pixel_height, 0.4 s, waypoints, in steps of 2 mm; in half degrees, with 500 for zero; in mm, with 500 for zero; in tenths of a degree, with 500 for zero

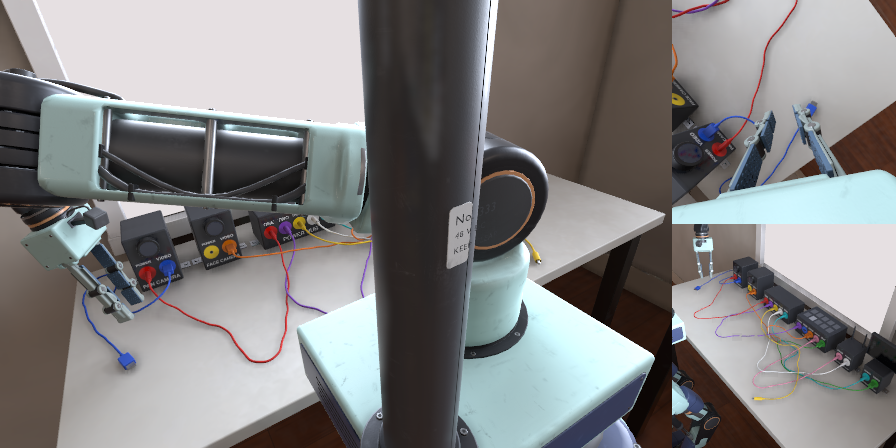R -414 427 528, 26 97 2, 4 1 -100, 34. Base. Camera 1303, -5 50 87, 100 10 0

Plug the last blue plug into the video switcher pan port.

R115321432499560500500 B500500500
